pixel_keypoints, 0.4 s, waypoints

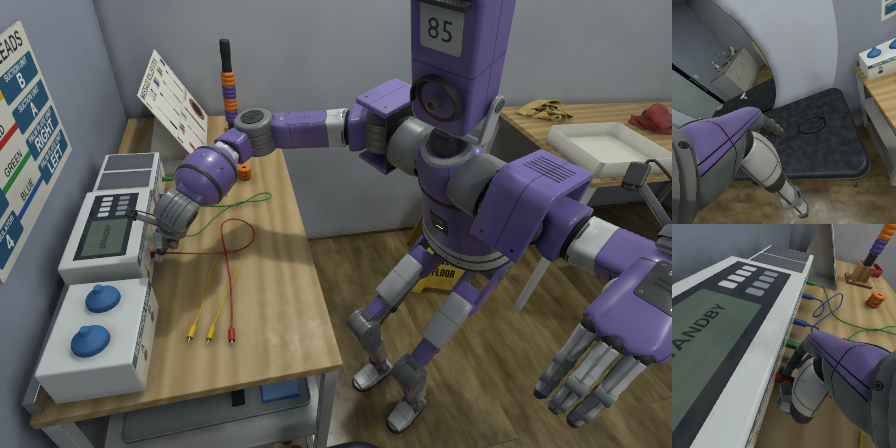R -437 83 955, -39 84 37, -21 -47 86, 1, tips 15 36 105, 18 57 108, 7 45 63, -10 44 56. L 253 144 408, -8 76 64, 78 -35 52, 96, tips 15 12 123, 21 -106 124, 4 -106 125, -13 -107 122. Base. Camera 1517, 8 -76 -64

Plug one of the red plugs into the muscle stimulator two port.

R335486502324550505324546498t505519489i504481487m500500500r500500500 L804591499761663499710751499 B500500500
